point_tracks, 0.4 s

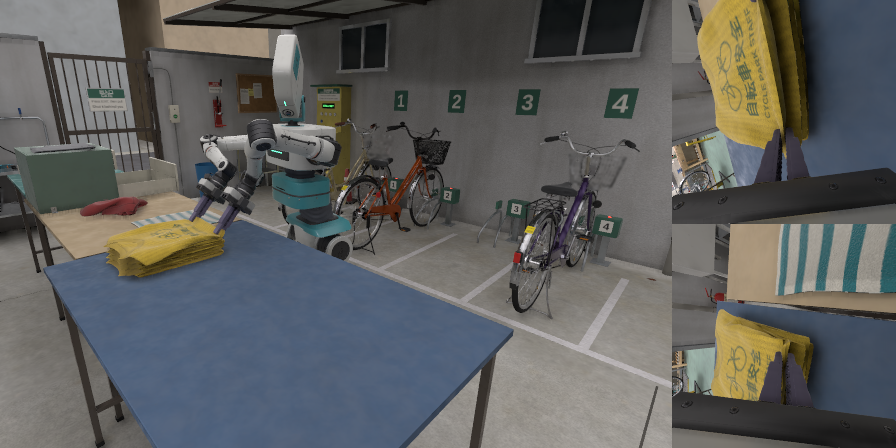R -593 -18 1588, -48 85 -22, 52 47 71, 7. L -446 31 1449, -47 85 -22, 52 48 71, 7. Base. Camera 567, 1 -95 -31
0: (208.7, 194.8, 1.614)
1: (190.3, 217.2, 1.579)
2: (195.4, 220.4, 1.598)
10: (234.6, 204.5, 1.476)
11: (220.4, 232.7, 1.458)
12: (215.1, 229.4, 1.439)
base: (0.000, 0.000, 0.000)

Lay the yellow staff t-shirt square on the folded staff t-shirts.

0: (208.8, 195.0, 1.615)
1: (189.3, 216.8, 1.575)
2: (196.5, 221.2, 1.602)
10: (234.8, 204.9, 1.476)
11: (221.9, 233.8, 1.463)
12: (214.4, 229.2, 1.436)
